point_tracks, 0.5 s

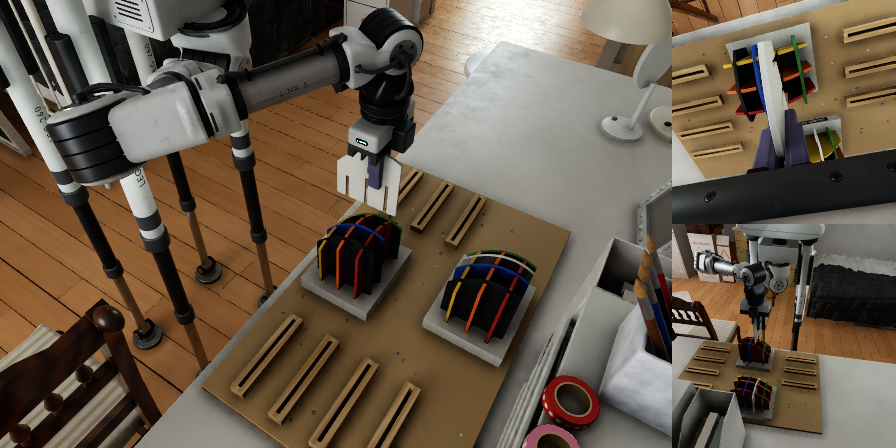R 65 -71 780, -1 68 73, 55 -61 57, 4. Base. Camera 773, 1 -68 -73
0: (382.3, 112.2, 0.692)
1: (372.7, 181.6, 0.773)
2: (380.4, 172.9, 0.787)
base: (0.000, 0.000, 0.000)

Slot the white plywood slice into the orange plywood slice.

0: (380.5, 134.9, 0.719)
1: (372.0, 198.9, 0.801)
2: (378.2, 191.6, 0.813)
